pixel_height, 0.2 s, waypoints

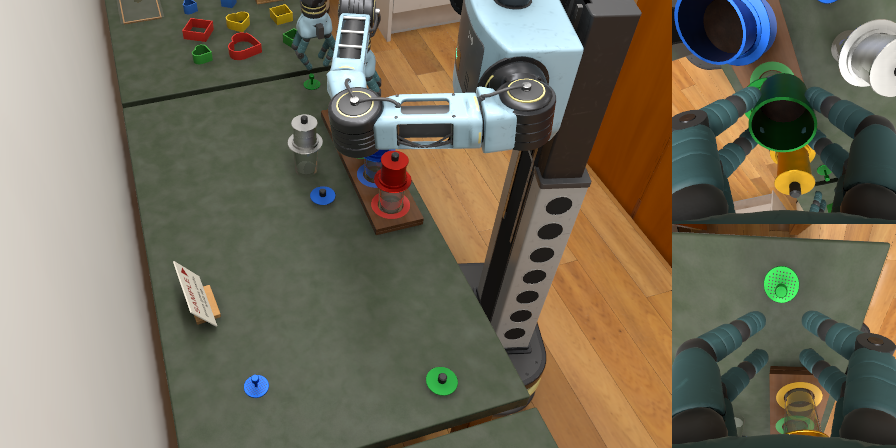R -52 1031 1493, 0 100 0, 94 0 34, 28, tips 19 -22 131, 19 22 131, -19 22 131, -19 -22 131. L 41 946 1213, 0 100 0, -100 0 5, 33, tips 19 24 130, 19 -25 131, -19 -25 131, -19 24 131. Base. Camera 1128, 0 74 67, 100 0 0

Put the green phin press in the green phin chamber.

R313066067500501501501t500499500i500500500m500500500r500500500 L362097167501499500485t500488497i500520494m500520494r500482494
